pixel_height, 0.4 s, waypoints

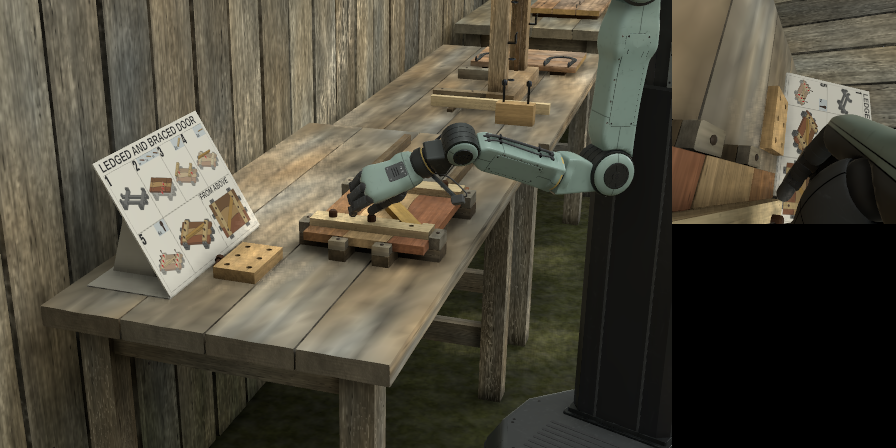R 50 771 2086, -41 68 61, -86 -6 -51, 14, tips 21 33 149, 21 79 150, 8 53 89, -13 48 80. Base. Camera 870, 0 36 93, 100 1 0

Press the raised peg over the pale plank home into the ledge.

R379190139498500500499t505500500i500500501m500500500r500500500 B500500500
